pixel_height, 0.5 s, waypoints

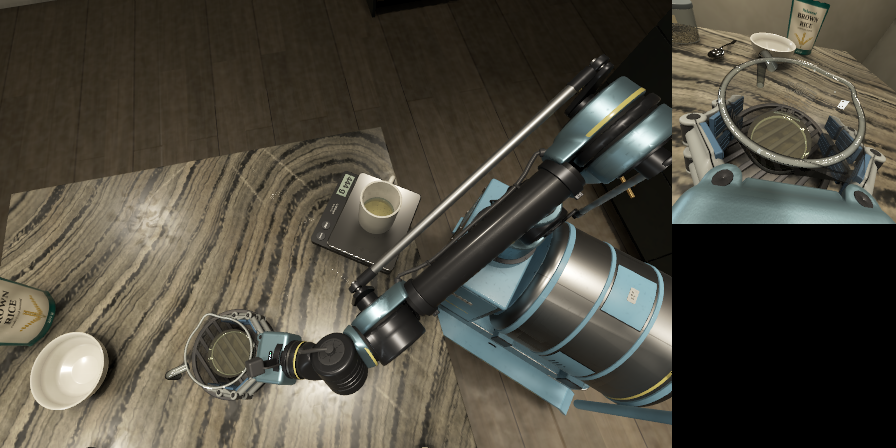R -237 747 28, -90 42 9, 10 1 100, 111. Camera 811, -2 93 37, 100 2 0

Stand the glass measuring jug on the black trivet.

R224352064500500500509
